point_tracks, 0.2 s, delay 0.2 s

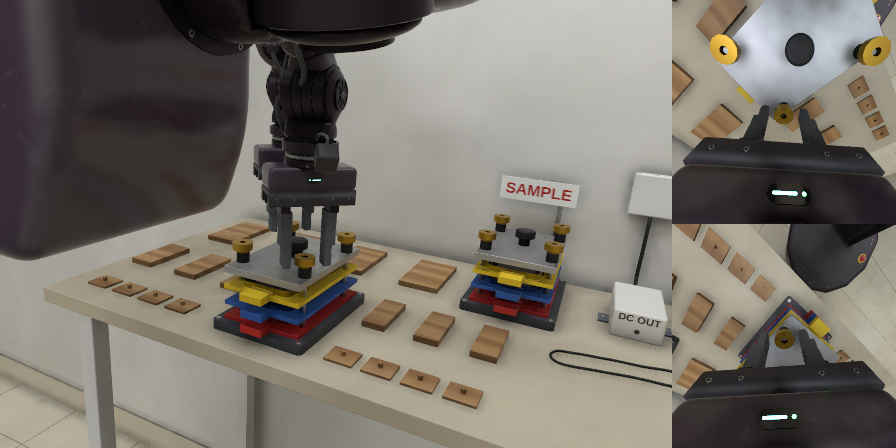R -40 43 692, -6 96 27, -94 4 -33, 43. L -73 -3 842, -6 96 27, -94 4 -33, 43. Base. Camera 354, 6 -96 -28
0: (308.8, 164.6, 0.659)
1: (327.5, 254.4, 0.702)
2: (281.0, 257.1, 0.681)
10: (291.5, 145.8, 0.809)
11: (269.3, 222.2, 0.832)
12: (307.9, 220.7, 0.853)
base: (0.000, 0.000, 0.000)

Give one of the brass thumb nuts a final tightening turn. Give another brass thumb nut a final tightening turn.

0: (313.1, 136.1, 0.649)
1: (331.8, 229.1, 0.692)
2: (284.7, 231.0, 0.671)
10: (290.3, 121.7, 0.800)
11: (267.9, 199.6, 0.822)
12: (306.9, 198.7, 0.843)
